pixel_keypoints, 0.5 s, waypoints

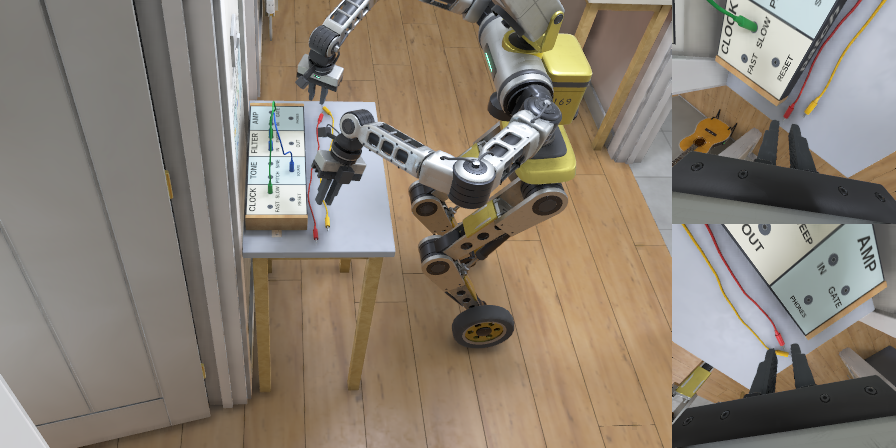R -50 -343 1841, -10 49 87, -92 -37 10, 20. L -27 -59 1604, -35 76 54, 86 3 52, 15. Base. Camera 1293, 6 -64 -76

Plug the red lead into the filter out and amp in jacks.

R480303526490330532477325532 L495425538489497516475492521 B500500500
